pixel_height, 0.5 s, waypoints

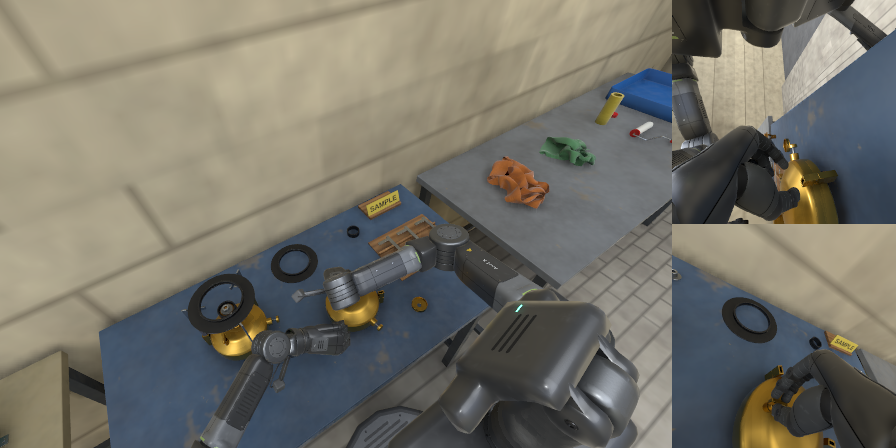R -50 829 475, 0 100 1, -14 -1 99, 4, tips 14 36 124, 24 53 126, 7 57 126, -10 43 56, -22 42 51. L -37 842 362, 25 71 66, -95 6 29, 15, tips 15 -26 125, 15 -68 125, 7 -43 74, -10 -40 66, -22 -39 60. Base. Camera 939, -4 74 67, 100 5 0

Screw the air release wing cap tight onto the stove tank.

R332292119499442499518t500491500i500512500m500508500r500499503l501498503 L337332097500500500501t499499500i500500500m500500500r500500500l500500500 B500500500
